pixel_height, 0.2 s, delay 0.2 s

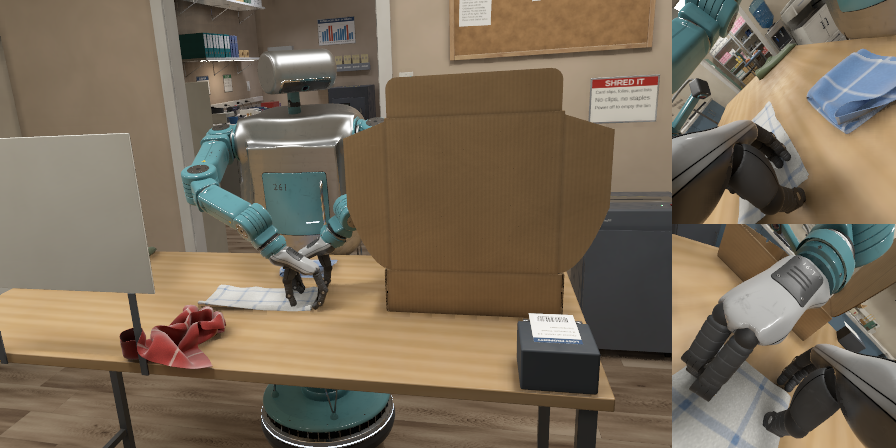R -106 522 1223, -1 100 -1, 97 0 -24, 40, tips 14 19 124, 21 74 125, 4 74 125. L -93 522 1312, -2 100 0, 99 2 -16, 40, tips 15 -19 124, 21 -74 125, 4 -74 125. Base. Camera 536, -2 27 96, 100 7 0

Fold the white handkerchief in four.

R304303007500500499490t502506500i500496500m500497500 L312289006501500500490t501489499i500506499m500503499 B500500500
